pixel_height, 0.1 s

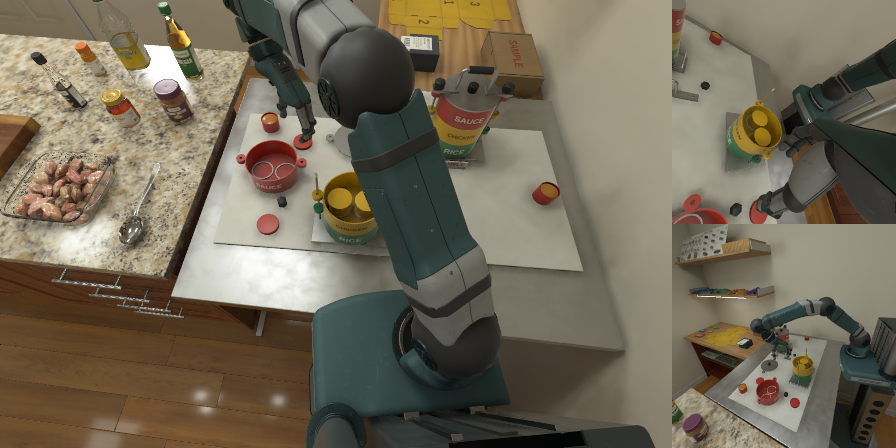R -89 490 500, -10 100 -3, 62 4 -78, 66, tips 15 6 125, 24 87 126, 6 87 126. Base. Head -4 62. Camera 764, 0 88 47, 100 0 0

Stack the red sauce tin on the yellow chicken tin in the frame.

R292124266500489509492t500506500i500494500m500492500 B500500500
